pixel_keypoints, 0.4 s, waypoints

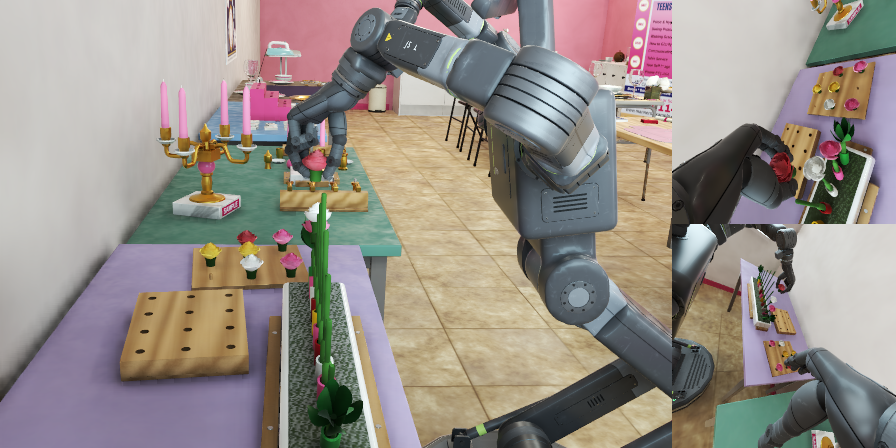R 144 -358 1547, -3 96 29, -53 23 -81, 96, tips 15 -12 123, 21 106 124, 4 106 125, -13 107 122, -28 104 102. L -32 -84 1048, -6 99 13, 89 11 -44, 20, tips 15 -25 124, 24 -62 126, 6 -58 125, -10 -42 58, -22 -41 53. Base. Camera 501, 3 -96 -29

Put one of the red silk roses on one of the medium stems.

R564185500572265500549268500 L487326469490446470476444464t501492499i499506498m500502499r500500500l500500500 B500500500
